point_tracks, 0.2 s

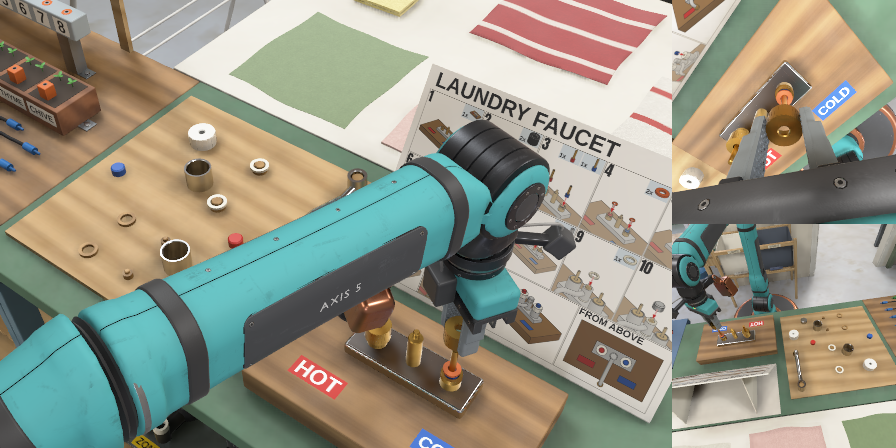R 134 115 875, 0 69 72, 35 68 -65, 31. Camera 873, 0 -69 -72
0: (472.8, 255.8, 0.789)
1: (448.5, 311.8, 0.892)
2: (469.5, 347.6, 0.859)

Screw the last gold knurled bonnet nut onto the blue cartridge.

0: (469.2, 275.1, 0.810)
1: (448.0, 331.3, 0.909)
2: (464.0, 359.1, 0.884)
